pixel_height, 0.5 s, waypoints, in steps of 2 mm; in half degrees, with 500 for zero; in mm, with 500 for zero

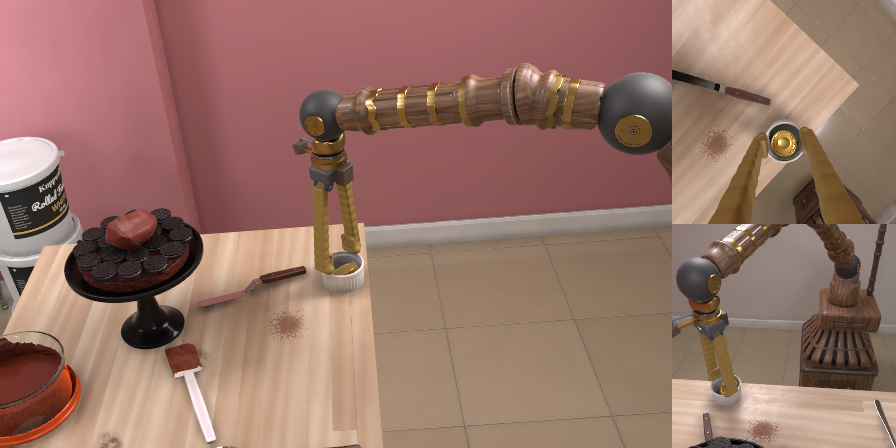R -72 1014 1385, 0 100 -1, 64 0 77, 64. Camera 1981, -4 56 83, 100 8 0

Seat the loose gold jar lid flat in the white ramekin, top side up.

R337247490500500501511
